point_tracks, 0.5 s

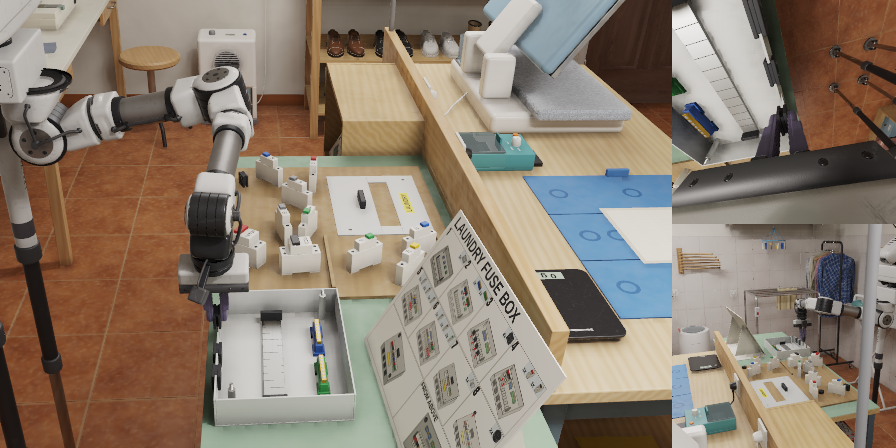R -203 151 1306, -6 74 67, -100 1 -10, 12. Base. Camera 881, 4 -87 -50
0: (212.4, 261.7, 1.225)
1: (225.5, 311.3, 1.307)
2: (206.4, 311.8, 1.304)
base: (0.000, 0.000, 0.000)

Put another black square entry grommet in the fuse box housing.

0: (213.1, 267.2, 1.231)
1: (222.4, 317.9, 1.309)
2: (210.5, 318.2, 1.307)
